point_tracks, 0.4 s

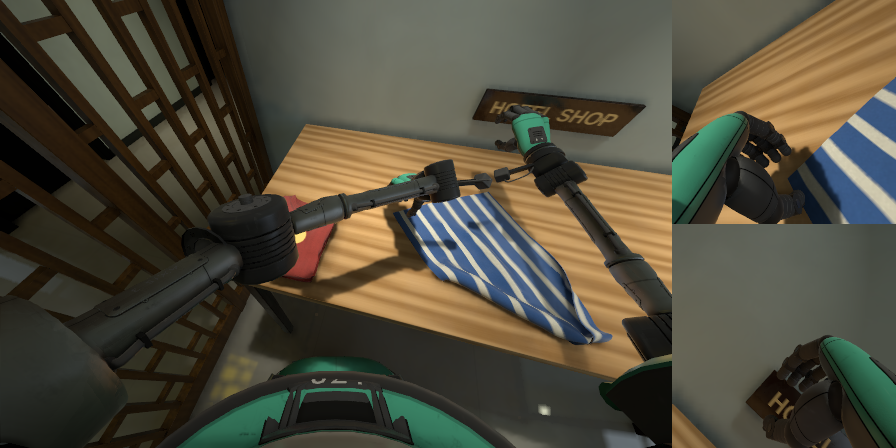R 456 -257 622, 7 -34 94, -14 -93 -33, 42, tips 15 18 124, 21 75 125, 4 76 125, -13 76 122, -28 78 109. L 199 -52 626, 1 57 82, 9 82 -57, 41, tips 15 -19 124, 21 -75 126, 4 -75 126, -13 -76 122, -28 -78 110. Base. Head 0 48. Camera 1322, 0 -60 -80
0: (531.6, 128.4, 0.510)
1: (498.0, 142.4, 0.633)
2: (500.3, 118.5, 0.612)
3: (0.015, 0.018, 0.124)
4: (0.021, 0.075, 0.125)
5: (0.004, 0.076, 0.125)
6: (-0.013, 0.076, 0.122)
7: (-0.028, 0.078, 0.109)
10: (419.0, 171.9, 0.528)
11: (409.0, 213.1, 0.609)
12: (403.1, 196.3, 0.644)
13: (0.015, -0.019, 0.124)
14: (0.021, -0.075, 0.126)
15: (0.004, -0.075, 0.126)
16: (-0.013, -0.076, 0.122)
17: (-0.028, -0.078, 0.110)
base: (0.000, 0.000, 0.000)
head: (0.001, 0.839)

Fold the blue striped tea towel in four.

0: (527.4, 140.8, 0.539)
1: (499.8, 162.6, 0.660)
2: (500.7, 141.0, 0.654)
4: (0.021, 0.075, 0.124)
6: (-0.013, 0.075, 0.122)
10: (418.9, 171.7, 0.528)
11: (409.0, 212.9, 0.609)
12: (403.1, 196.1, 0.644)
14: (0.021, -0.076, 0.125)
15: (0.004, -0.075, 0.125)
